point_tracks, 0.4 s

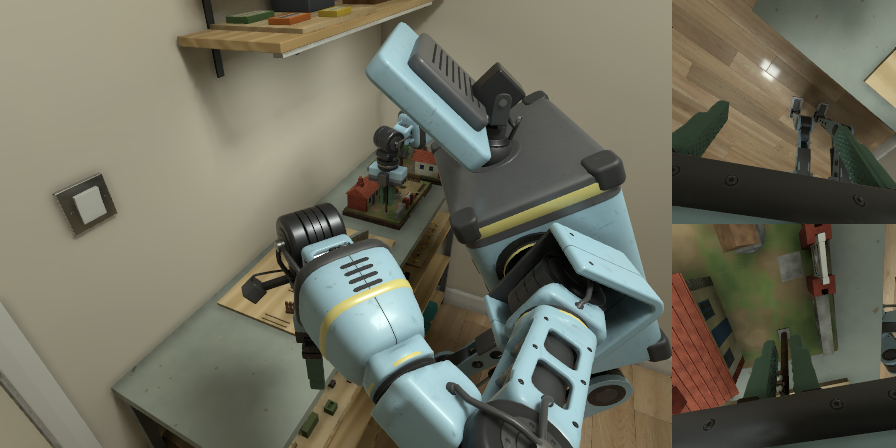R 165 -75 1305, 4 83 56, 87 25 -43, 15. L -21 187 615, 5 83 55, 9 -56 83, 110. Base. Camera 741, -4 -83 -56
0: (386.9, 166.0, 1.239)
1: (380.9, 198.6, 1.313)
2: (390.8, 200.9, 1.298)
10: (315.5, 287.3, 0.548)
11: (326.0, 314.1, 0.669)
12: (316.0, 383.4, 0.561)
base: (0.000, 0.000, 0.000)

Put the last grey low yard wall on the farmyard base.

0: (387.3, 149.4, 1.208)
1: (381.1, 183.7, 1.282)
2: (391.3, 185.9, 1.267)
